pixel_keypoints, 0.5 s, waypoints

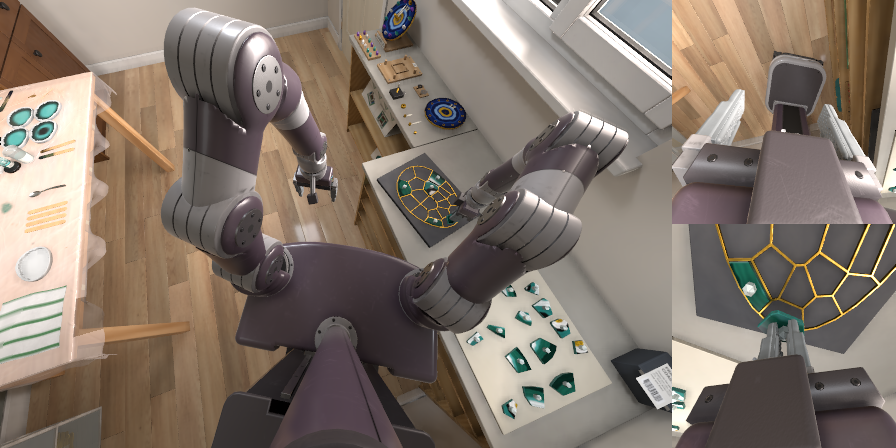R 441 -29 824, 0 37 93, 50 -80 32, 12. L -59 -96 707, 0 36 93, 99 16 -6, 94. Base. Camera 1589, 0 -36 -93

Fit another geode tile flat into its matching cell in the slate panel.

R634467520614492520616486515 L477421500498458500463449500 B500500500
